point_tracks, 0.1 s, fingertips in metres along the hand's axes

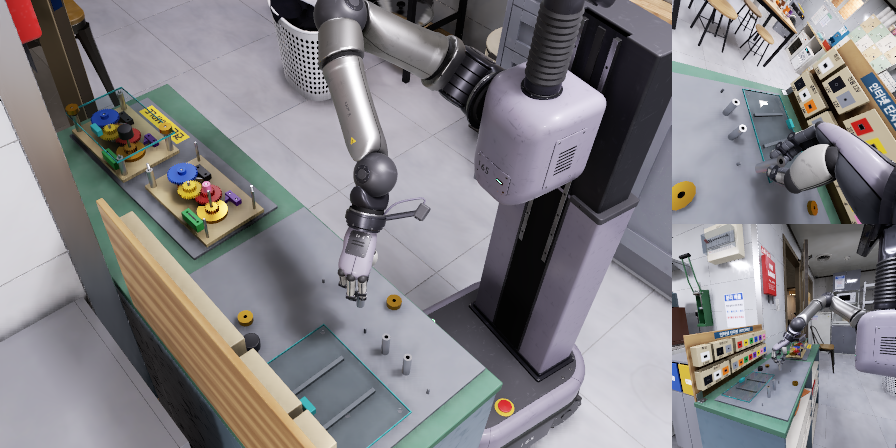R 41 111 1177, 0 68 74, -34 69 -64, 5, tips 12 29 104, 20 47 105, 5 47 105, -8 34 50. Base. Camera 1054, 0 -68 -74
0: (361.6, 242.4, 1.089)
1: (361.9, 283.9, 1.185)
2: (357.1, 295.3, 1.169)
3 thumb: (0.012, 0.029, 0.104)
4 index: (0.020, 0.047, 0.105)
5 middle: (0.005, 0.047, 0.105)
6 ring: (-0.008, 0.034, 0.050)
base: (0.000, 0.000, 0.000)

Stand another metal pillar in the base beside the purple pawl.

0: (340.9, 208.8, 1.097)
1: (342.5, 253.8, 1.191)
2: (338.5, 262.4, 1.179)
3 thumb: (0.013, 0.039, 0.100)
4 index: (0.019, 0.041, 0.103)
5 middle: (0.005, 0.042, 0.102)
